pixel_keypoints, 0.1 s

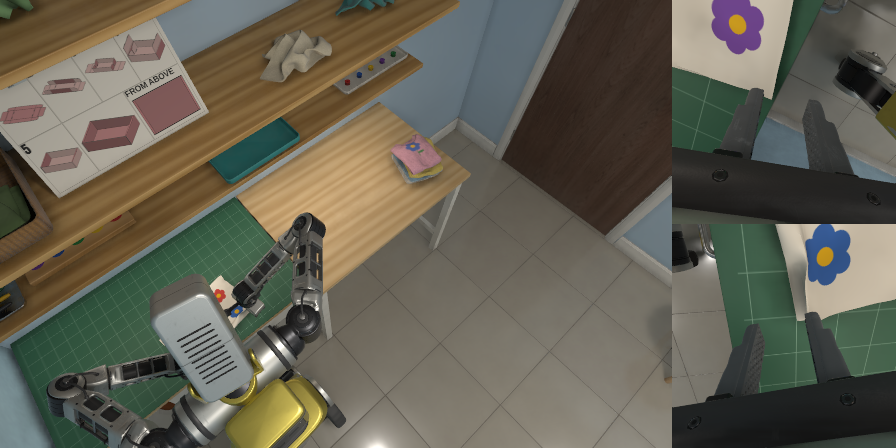R -308 303 1536, -9 42 90, -79 -59 20, 35. L -464 488 1432, -8 43 90, 78 59 -20, 34. Base. Camera 2303, -3 -50 -86

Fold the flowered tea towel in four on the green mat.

R411612496420634495408614497 L349698502364717500353696504 B500500500
